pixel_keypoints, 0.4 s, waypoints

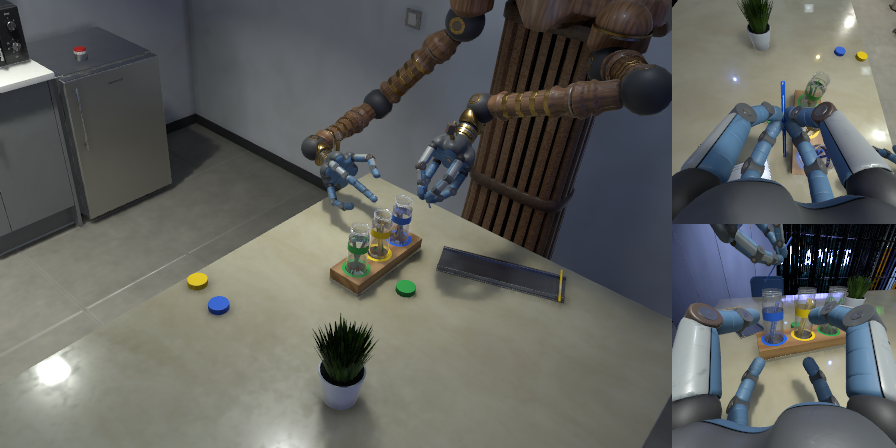R 77 -102 1856, 53 52 -67, -64 76 8, 97, tips 0 -58 179, 59 0 179, 0 58 179, -59 -1 179. L 233 -76 1619, -54 82 -18, -76 -57 -32, 7, tips 0 13 178, 14 -1 177, 1 -13 177, -13 1 176. Base. Camera 1123, 6 -81 -58

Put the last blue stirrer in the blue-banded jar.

R503419500539422500511472501t500499499i500501499m500501500r500500500 L591378538564421528569428526t501493496i490508494m495509495r507493497 B500499500
